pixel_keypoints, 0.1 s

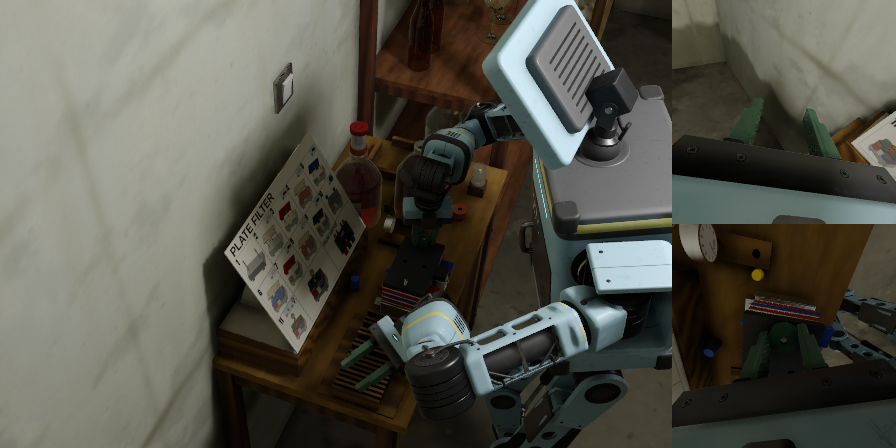R 212 38 1973, 0 71 70, 100 -2 2, 33. L 37 297 1619, -82 57 -4, -47 -62 63, 50. Base. Camera 1544, 0 -71 -71

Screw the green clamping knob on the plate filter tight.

R590468500573525498599517503 L567670500
